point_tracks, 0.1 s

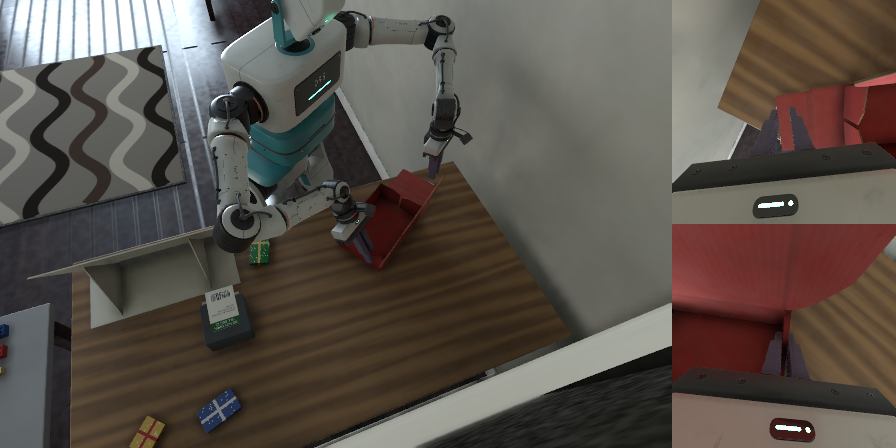R 105 99 1109, 42 72 56, -58 68 -44, 9. L 335 -177 1250, 9 58 81, -56 70 -44, 21. Base. Camera 1042, 3 -52 -85
0: (354.3, 227.6, 1.042)
1: (372.1, 252.2, 1.115)
2: (366.9, 259.1, 1.103)
10: (437.3, 145.1, 1.152)
11: (430.0, 175.3, 1.240)
12: (435.3, 167.5, 1.259)
base: (0.000, 0.000, 0.000)

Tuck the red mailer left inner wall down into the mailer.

0: (354.4, 227.9, 1.042)
1: (371.9, 252.8, 1.115)
2: (367.2, 259.0, 1.104)
10: (445.4, 154.8, 1.178)
11: (436.9, 177.8, 1.282)
12: (439.7, 173.8, 1.289)
